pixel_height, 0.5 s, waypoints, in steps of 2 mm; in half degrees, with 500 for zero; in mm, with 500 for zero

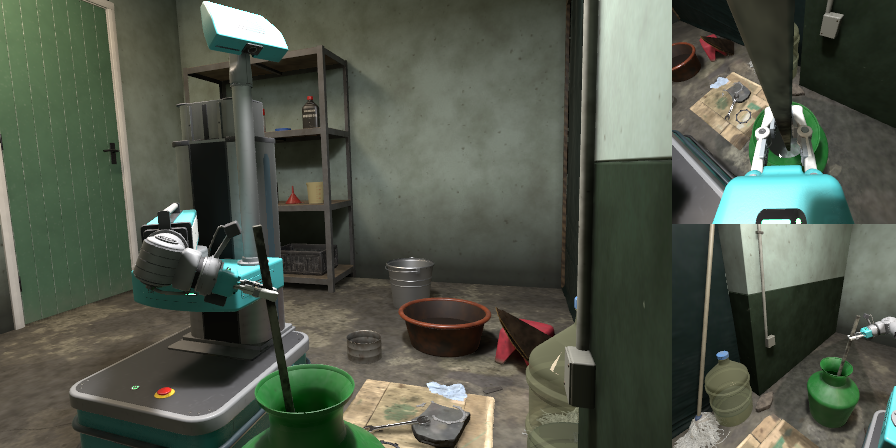R -128 210 754, 90 39 22, 23 1 -97, 14. Camera 801, -1 12 99, 100 4 0

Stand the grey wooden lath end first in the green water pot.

R271322268501500498486
